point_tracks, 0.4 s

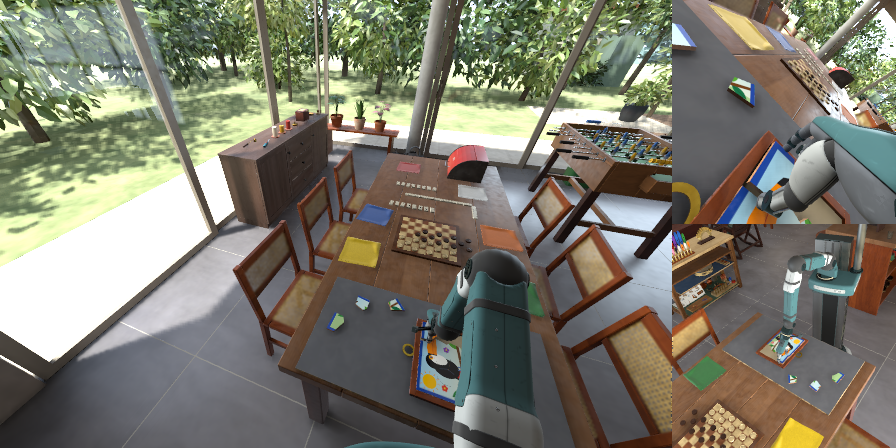R 362 414 955, 4 81 58, 30 -56 77, 46, tips 15 6 124, 15 89 125, 7 45 63. Base. Camera 1715, 0 -79 -61
0: (434.2, 310.8, 0.885)
1: (428.0, 337.2, 0.930)
2: (428.2, 322.1, 0.980)
3: (0.015, 0.006, 0.124)
4: (0.015, 0.089, 0.125)
5: (0.007, 0.045, 0.063)
base: (0.000, 0.000, 0.000)

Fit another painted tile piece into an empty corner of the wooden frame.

0: (434.4, 311.1, 0.885)
1: (428.2, 338.4, 0.927)
2: (428.4, 321.7, 0.983)
3: (0.015, 0.001, 0.124)
4: (0.015, 0.092, 0.125)
5: (0.007, 0.044, 0.066)
